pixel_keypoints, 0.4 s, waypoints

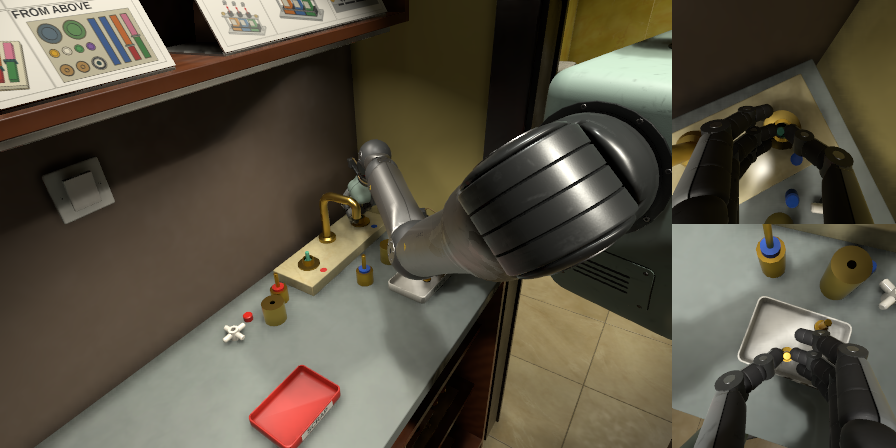R 211 103 980, -38 69 61, 30 -53 79, 6, tips 0 -9 144, 23 21 146, 0 14 145, -23 21 146. L 68 -38 1201, -10 52 85, 92 -28 28, 5, tips 0 9 144, 23 -21 147, 0 -14 145, -23 -21 147. Base. Camera 664, -9 -85 -51

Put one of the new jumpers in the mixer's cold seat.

R619513500590570503591562497t500505498i500500500m500493497r500500500 L530416477525457478520459480t500493497i500500500m500507497r500500500 B500500500
